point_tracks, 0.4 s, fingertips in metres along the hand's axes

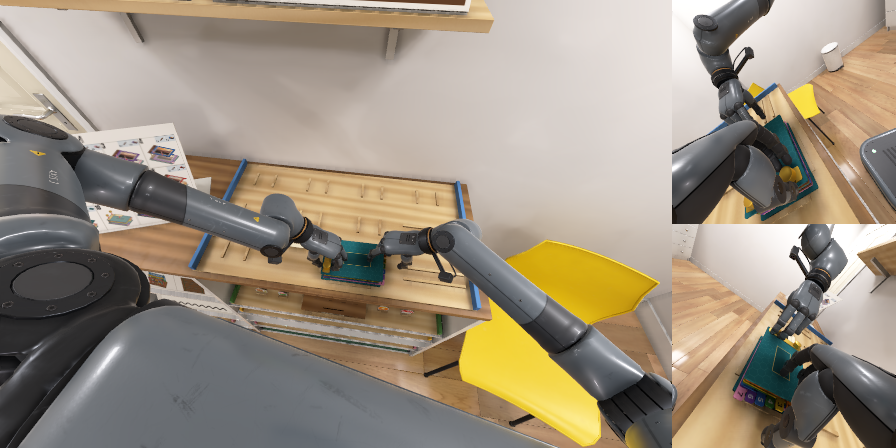R 141 103 712, -15 51 85, -94 -34 4, 47, tips 17 3 123, 27 90 125, 6 44 75, -13 40 67. L -25 110 692, -1 57 82, -100 -7 3, 24, tips 17 -27 124, 25 -67 125, 6 -67 124, -13 -41 66. Base. Head 19 56. Camera 706, 0 -56 -83
0: (400.6, 240.1, 0.610)
1: (396.3, 263.5, 0.710)
2: (373.8, 255.4, 0.713)
3 thumb: (0.017, 0.003, 0.123)
4 index: (0.027, 0.090, 0.125)
5 middle: (0.006, 0.044, 0.075)
6 ring: (-0.013, 0.040, 0.067)
10: (324.8, 240.6, 0.593)
11: (317.8, 262.5, 0.693)
12: (333.7, 263.7, 0.691)
13 thumb: (0.017, -0.027, 0.124)
14 index: (0.025, -0.067, 0.125)
15 middle: (0.006, -0.067, 0.124)
16 ring: (-0.013, -0.041, 0.066)
base: (0.000, 0.000, 0.000)
head: (0.324, 0.980)

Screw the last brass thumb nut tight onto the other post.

0: (399.9, 241.2, 0.614)
1: (396.2, 264.3, 0.714)
2: (374.3, 256.6, 0.717)
3 thumb: (0.017, 0.004, 0.122)
4 index: (0.027, 0.086, 0.125)
5 middle: (0.006, 0.043, 0.075)
6 ring: (-0.013, 0.041, 0.067)
10: (324.5, 241.0, 0.594)
11: (318.6, 266.3, 0.687)
12: (333.3, 260.3, 0.698)
14 index: (0.025, -0.066, 0.125)
head: (0.327, 0.979)
